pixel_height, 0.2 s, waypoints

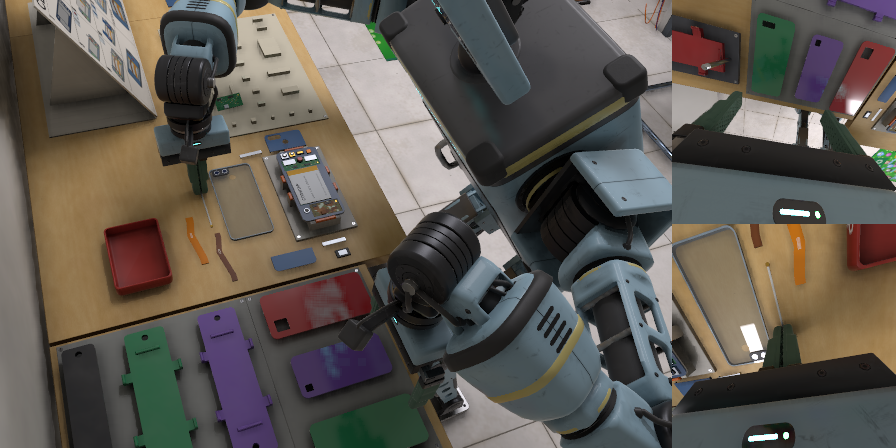R -154 854 733, 6 99 -13, -94 1 -35, 1. L 144 715 360, 0 100 0, -36 0 93, 110. Base. Camera 867, 7 79 61, 100 -9 0

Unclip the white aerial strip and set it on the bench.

R199184014500500500514 B500500500
